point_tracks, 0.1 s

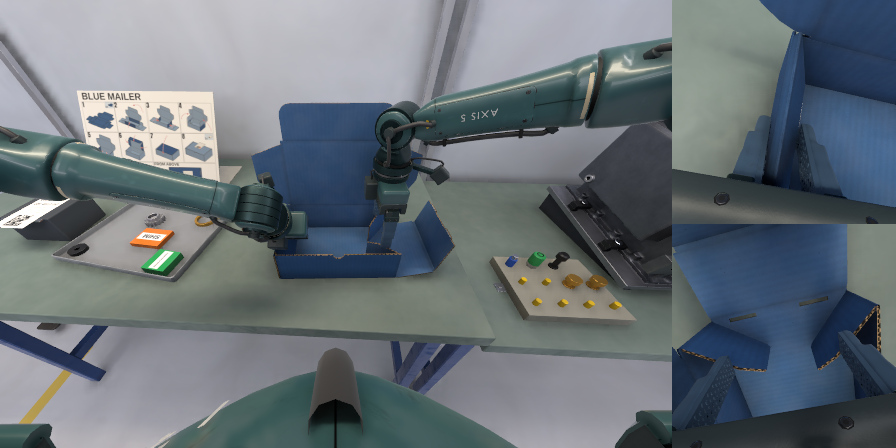R 100 2 490, 0 75 66, 1 66 -75, 94. L -111 26 533, 1 23 97, 100 -1 -1, 25. Base. Head 0 41. Camera 407, 0 -75 -66
0: (389.5, 174.9, 0.411)
1: (376.9, 208.0, 0.533)
2: (385.6, 242.8, 0.447)
10: (274.6, 222.3, 0.416)
11: (297.8, 233.8, 0.533)
12: (279.0, 234.0, 0.533)
base: (0.000, 0.000, 0.000)
head: (-0.001, 0.720)

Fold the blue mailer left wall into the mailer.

0: (388.6, 181.3, 0.420)
1: (376.6, 212.6, 0.542)
2: (385.3, 247.5, 0.455)
10: (274.9, 223.4, 0.421)
11: (292.7, 234.0, 0.539)
12: (278.1, 233.4, 0.537)
head: (-0.003, 0.720)
